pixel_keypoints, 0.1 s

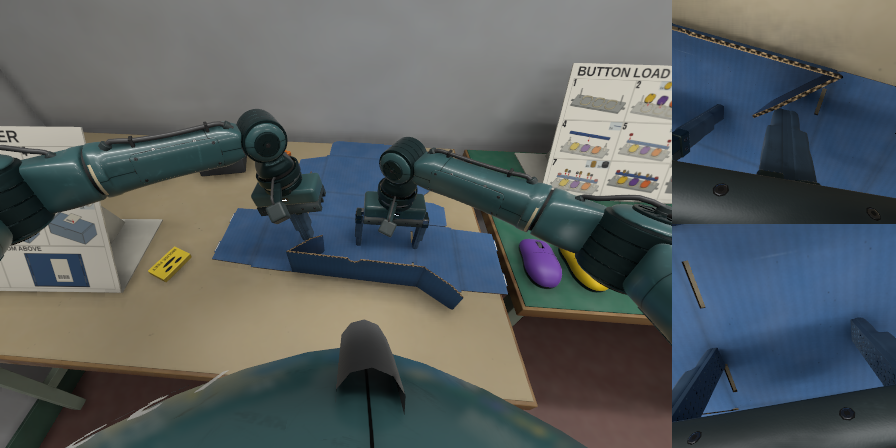R 110 36 640, 0 67 75, -100 -6 5, 110. L -55 16 567, 24 68 69, -96 6 27, 0. Base. Head 5 48. Camera 514, 0 -67 -74

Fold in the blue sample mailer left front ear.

R557471519580532517518525517 L434416478453494484466492481 B500500500 E499500
